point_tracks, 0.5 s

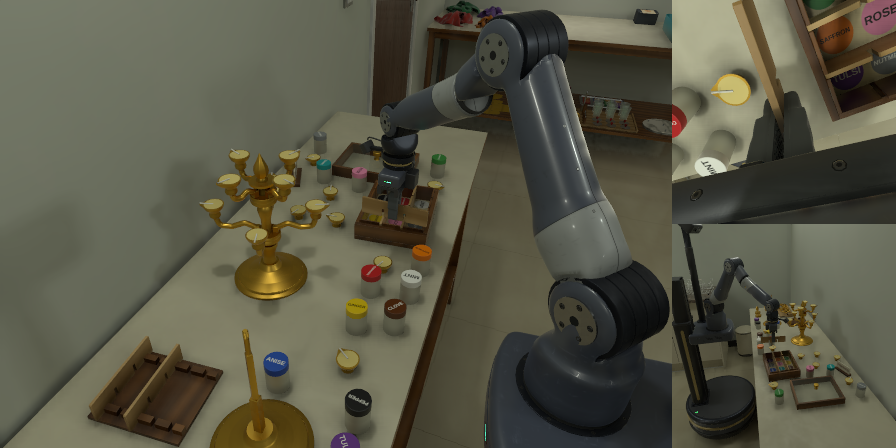R 130 -26 1117, 0 83 56, 42 -50 75, 4. Base. Camera 729, 0 -82 -57
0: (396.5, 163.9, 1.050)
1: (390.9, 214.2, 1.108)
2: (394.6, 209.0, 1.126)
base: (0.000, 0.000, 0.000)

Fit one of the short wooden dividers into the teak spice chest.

0: (399.4, 149.0, 1.134)
1: (394.9, 196.1, 1.193)
2: (396.6, 191.9, 1.209)
